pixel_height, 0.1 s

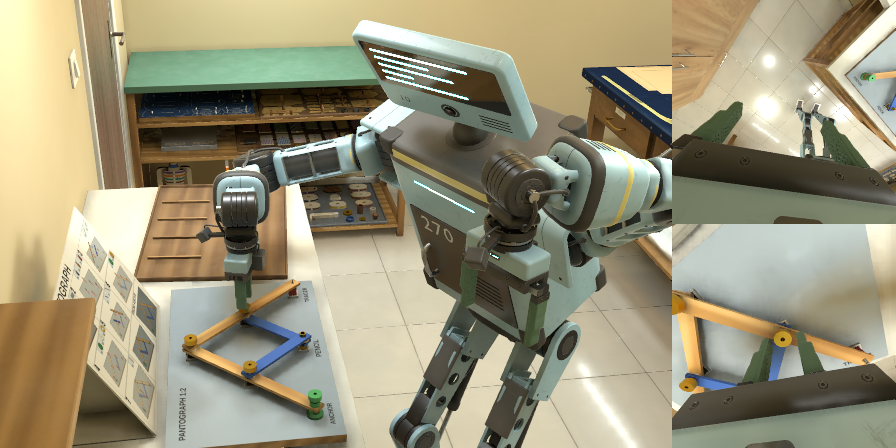R -178 979 1491, 0 100 0, 13 0 99, 34. L 239 679 993, 0 100 0, -61 0 79, 110. Base. Camera 1067, 1 47 88, 100 -1 0

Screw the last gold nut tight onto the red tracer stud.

R241280103500495500502 L498315389
